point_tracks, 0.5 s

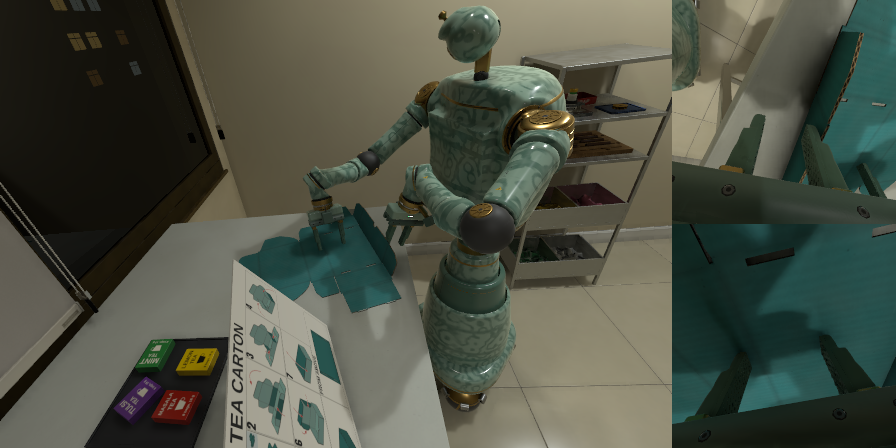R -15 63 1039, 21 95 25, 95 -25 17, 70. L 176 51 950, -22 81 54, -94 -2 -34, 38. Base. Camera 631, -13 -83 -54
0: (322.5, 207.2, 1.010)
1: (317.3, 245.8, 1.032)
2: (343.4, 238.6, 1.047)
10: (407.5, 206.6, 0.885)
11: (385.1, 240.0, 0.940)
12: (402.1, 240.1, 0.960)
base: (0.000, 0.000, 0.000)

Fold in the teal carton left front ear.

0: (323.0, 209.6, 1.014)
1: (317.9, 248.0, 1.037)
2: (343.9, 240.6, 1.053)
10: (420.5, 219.5, 0.855)
11: (395.8, 255.1, 0.896)
12: (413.3, 256.6, 0.916)
